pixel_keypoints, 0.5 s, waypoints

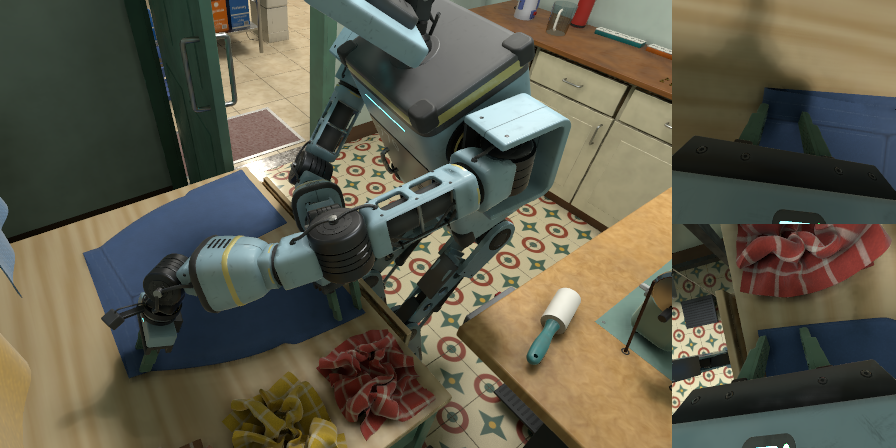R 25 188 970, 21 91 36, -81 37 -45, 44. L -379 258 866, -43 77 46, -44 -63 64, 44. Base. Camera 974, 4 -74 -68

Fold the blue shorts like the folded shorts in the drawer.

R499556503 L324634505 B500500500
